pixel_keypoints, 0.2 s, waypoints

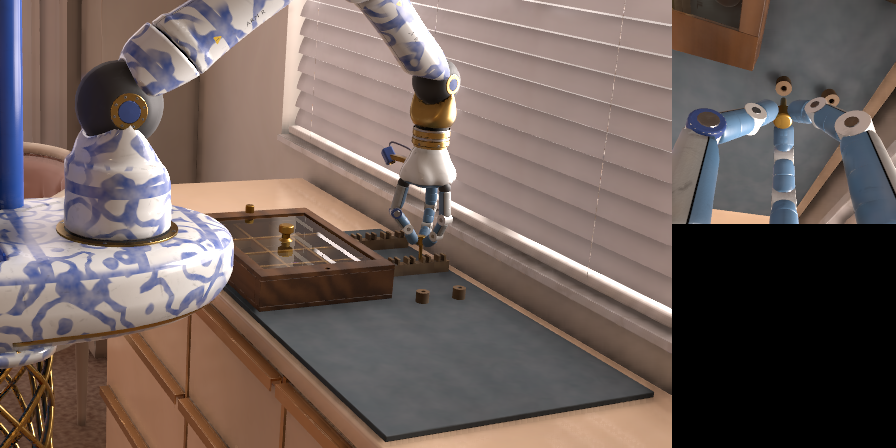R 139 20 1776, -6 96 28, 98 0 22, 10, tips 0 -14 146, 11 6 146, -11 6 146. Base. Camera 614, 7 -96 -27

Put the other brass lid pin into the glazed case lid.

R557408490545517491557517490t500509495i486493492m514492492 B500500500
